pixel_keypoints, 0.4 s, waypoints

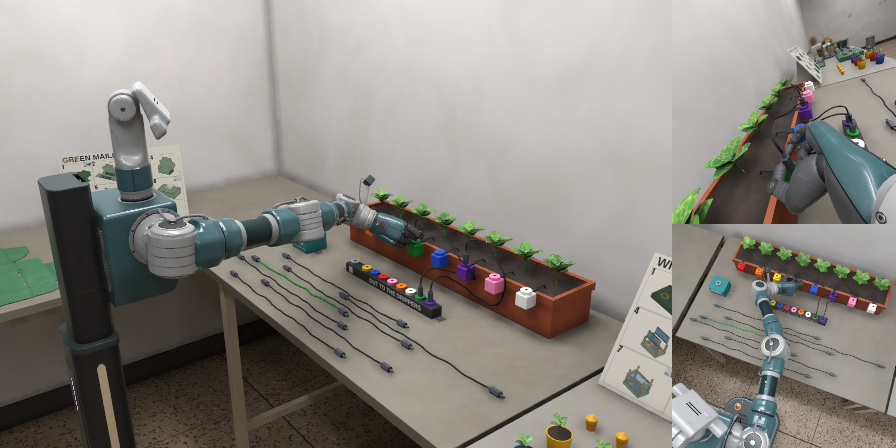R 232 30 1892, 78 31 54, 49 24 -84, 8, tips 23 33 103, 18 65 108, 6 46 62, -10 44 55, -22 42 51. Base. Camera 836, -4 -93 -35

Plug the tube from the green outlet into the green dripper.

R550487494576505497584509493t496497502i500500500m500498507r501497504l501497505 B500500500
